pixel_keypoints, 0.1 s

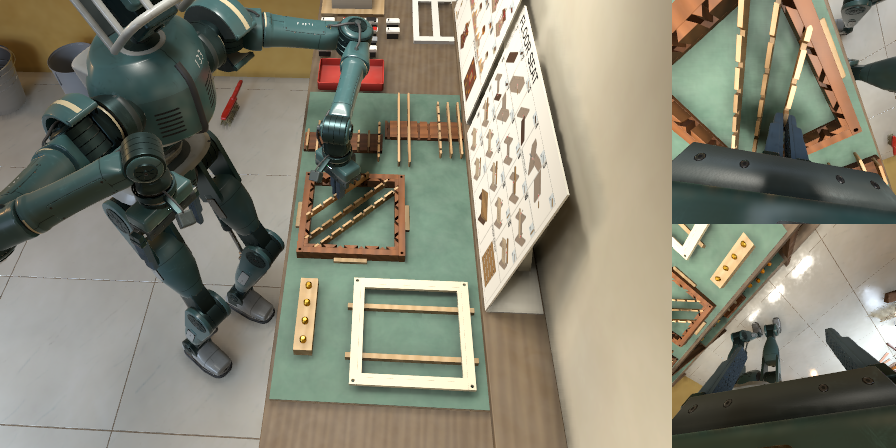R -289 27 1089, 2 62 79, -55 67 -51, 110. L 6 -79 1510, 3 62 79, -66 -58 47, 5. Base. Camera 2057, -2 -62 -79

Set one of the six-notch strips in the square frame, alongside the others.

L500402501499450499504455502 B500500500
